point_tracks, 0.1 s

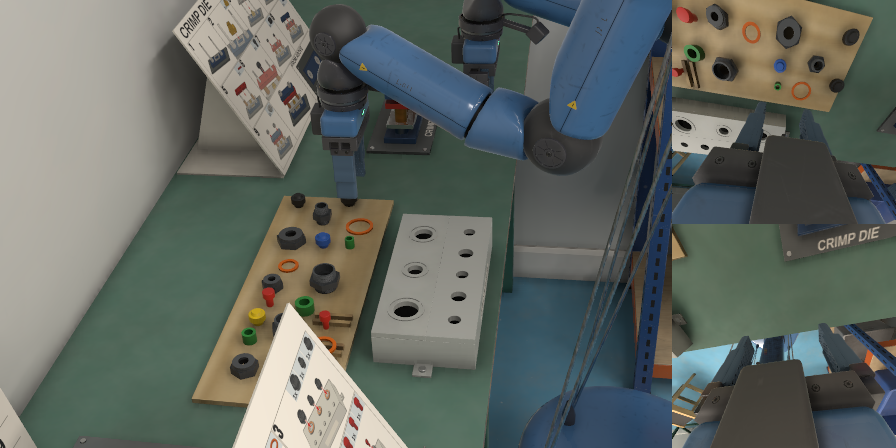R 235 -191 1614, 8 83 55, 21 -56 80, 94. L 22 -65 1440, 9 83 55, 21 -56 80, 50. Base. Camera 857, -8 -83 -55
0: (480.8, 34.2, 1.547)
1: (477.8, 120.8, 1.568)
2: (484.3, 87.8, 1.660)
10: (343.3, 102.8, 1.374)
11: (354.8, 165.1, 1.468)
12: (345.2, 190.7, 1.412)
base: (0.000, 0.000, 0.000)

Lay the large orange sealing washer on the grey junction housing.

0: (480.9, 34.2, 1.547)
1: (477.9, 120.8, 1.568)
2: (484.3, 87.8, 1.659)
10: (343.4, 102.9, 1.374)
11: (354.8, 165.2, 1.468)
12: (345.2, 190.7, 1.412)
base: (0.000, -0.006, 0.000)
